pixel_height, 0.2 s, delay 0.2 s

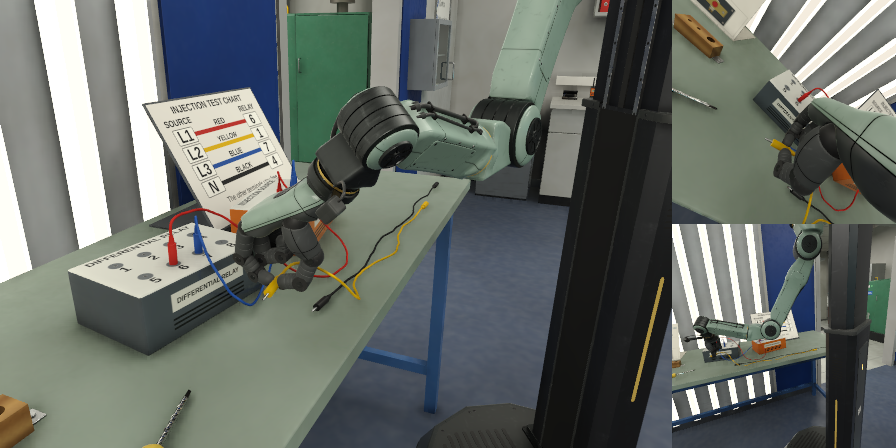R -76 312 614, -1 99 13, -91 -6 40, 0, tips 23 46 127, 24 69 129, 8 54 75, -13 52 67. Base. Camera 400, 0 34 94, 100 0 0

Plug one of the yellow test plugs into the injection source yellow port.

R287231127532506492500t503518490i504481488m500499501r500500500 B500500500
